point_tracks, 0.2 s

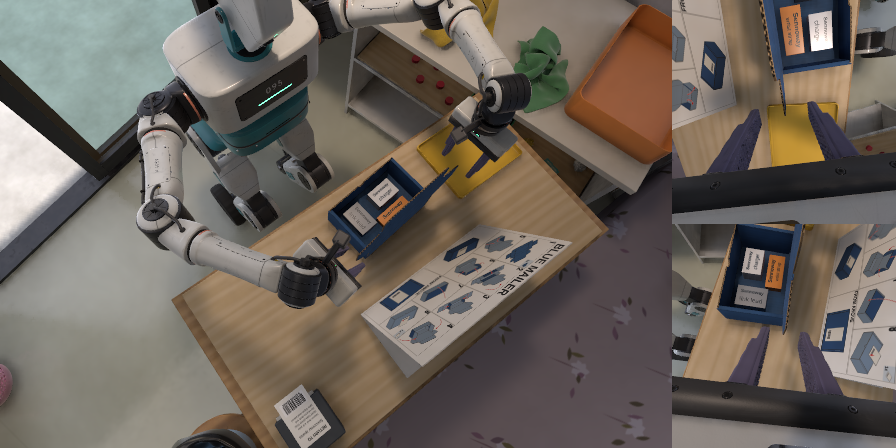R 33 77 913, 35 -8 93, 67 71 -20, 40. L 287 -146 972, -4 31 95, -67 -71 20, 65. Base. Camera 1113, 5 -30 -95
0: (329.9, 268.2, 0.801)
1: (340.7, 248.5, 0.919)
2: (359.5, 268.6, 0.907)
10: (477.5, 133.6, 0.858)
11: (445.2, 147.7, 0.980)
12: (472.0, 172.6, 0.963)
base: (0.000, 0.000, 0.000)

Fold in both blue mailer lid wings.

0: (331.3, 267.8, 0.807)
1: (341.8, 248.2, 0.925)
2: (360.5, 268.3, 0.913)
10: (476.1, 135.4, 0.865)
11: (444.2, 149.2, 0.987)
12: (470.8, 174.0, 0.970)
